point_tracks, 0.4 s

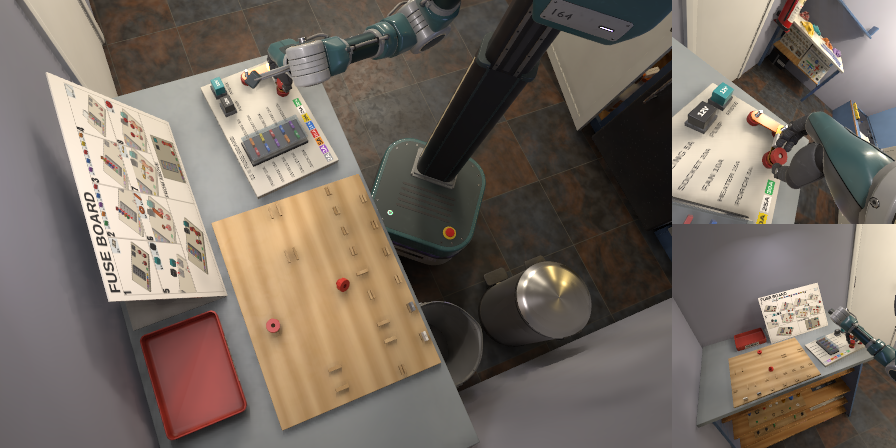R -120 -321 1128, -8 30 95, -38 -89 24, 24, tips 14 27 124, 23 65 125, 6 66 125, -10 43 56, -22 42 51. Base. Camera 1045, 8 -31 -95
0: (280.1, 44.8, 1.014)
1: (284.7, 87.0, 1.123)
2: (277.7, 70.8, 1.134)
3: (0.014, 0.027, 0.124)
4: (0.023, 0.065, 0.125)
5: (0.006, 0.066, 0.125)
6: (-0.010, 0.043, 0.056)
7: (-0.022, 0.042, 0.051)
base: (0.000, 0.000, 0.000)

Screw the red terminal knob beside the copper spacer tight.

0: (280.7, 43.8, 1.015)
1: (292.5, 83.7, 1.127)
2: (269.9, 72.3, 1.131)
3: (0.015, 0.020, 0.124)
4: (0.023, 0.072, 0.125)
5: (0.006, 0.073, 0.125)
6: (-0.010, 0.041, 0.062)
7: (-0.021, 0.040, 0.056)
